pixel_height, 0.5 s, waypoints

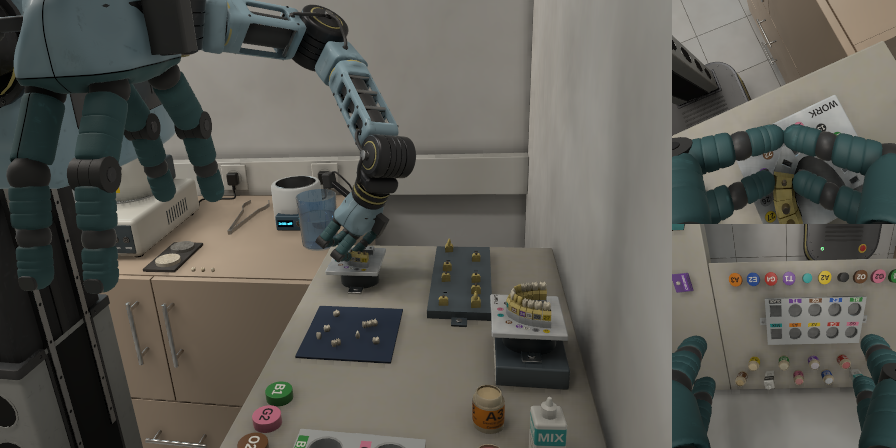R -127 114 333, 0 100 0, 23 0 97, 112, tips 19 -66 131, 19 66 131, -19 66 131, -19 -66 131. L -25 431 976, -39 86 33, 62 -2 78, 0, tips 19 7 109, 19 -8 108, -19 -14 109, -19 14 109. Base. Camera 489, -3 36 93, 100 8 0

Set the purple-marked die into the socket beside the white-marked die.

R136216375t500500500i500500500m500500500r500500500 L340253057500500500520t500511500i500489501m500495500r500504500 B500500500
